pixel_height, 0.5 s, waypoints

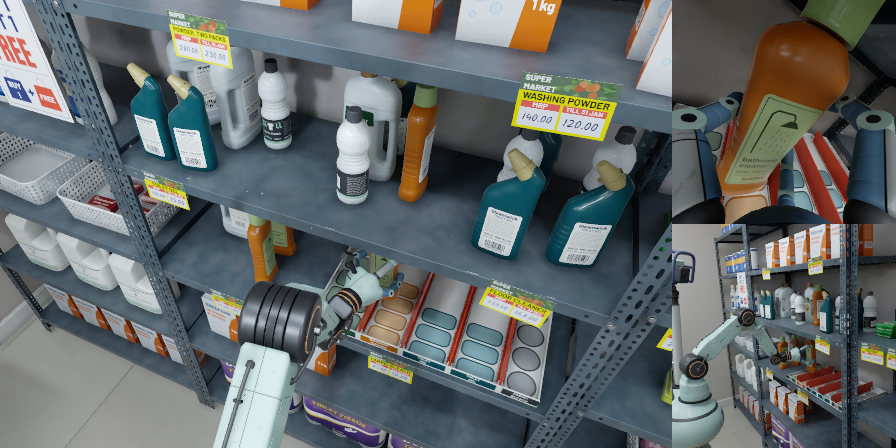R 130 866 787, 64 0 77, 77 3 -64, 91, tips 0 -54 146, 45 29 146, -43 31 147. Base. Camera 1071, 0 69 72, 100 0 0

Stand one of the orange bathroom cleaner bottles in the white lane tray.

R408260173500504500485t500532494i488475496m511484498 B500500500
